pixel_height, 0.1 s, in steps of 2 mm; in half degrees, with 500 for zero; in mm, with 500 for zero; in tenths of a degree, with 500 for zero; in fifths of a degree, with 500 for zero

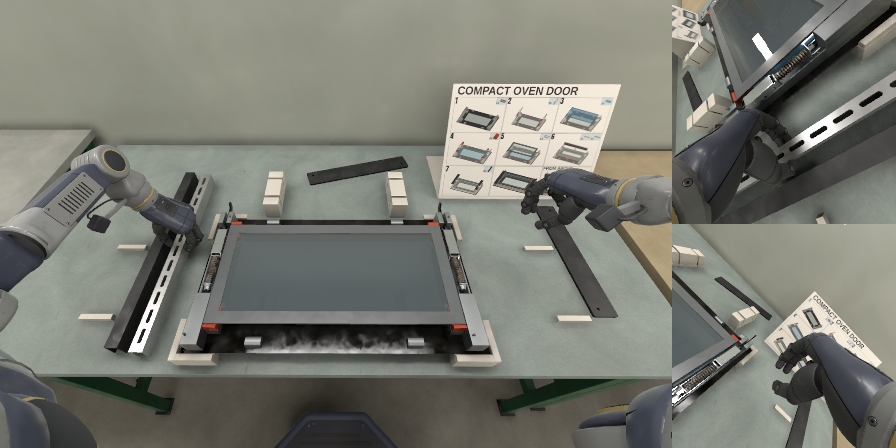R 371 423 357, -4 99 17, -25 -17 95, 17, tips 15 31 125, 24 63 125, 6 63 126, -10 40 66, -21 39 59. L -380 599 417, -25 97 1, -97 -25 0, 27, tips 15 -25 124, 23 -67 126, 7 -67 126, -10 -40 66, -22 -39 60. Base. Head 0 51. Camera 1454, 0 78 62, 100 0 0

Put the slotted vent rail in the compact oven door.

R536215516500500500501t500500500i500500500m500501500r500500500l500500499 L179243428500500500483t500497500i500504500m500504500r500500500l500500500 B500500500
